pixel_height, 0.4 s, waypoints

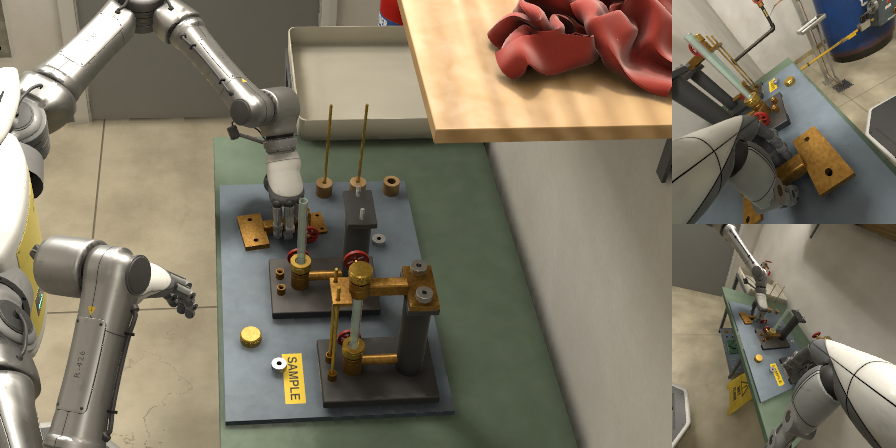R -219 1174 1028, 0 100 0, 70 0 71, 104, tips 9 -10 133, 25 112 135, 7 113 135, -11 113 131. L -39 1442 1535, 1 100 0, -25 0 97, 36, tips 14 -25 134, 26 -77 135, 7 -76 136, -11 -44 72. Base. Camera 1472, 3 68 73, 100 -5 0

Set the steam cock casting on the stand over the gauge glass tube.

R143323298500502500500t500500500i500500500 L278223031500499501488t501495500i500506500m500508500r500500500 B500500500
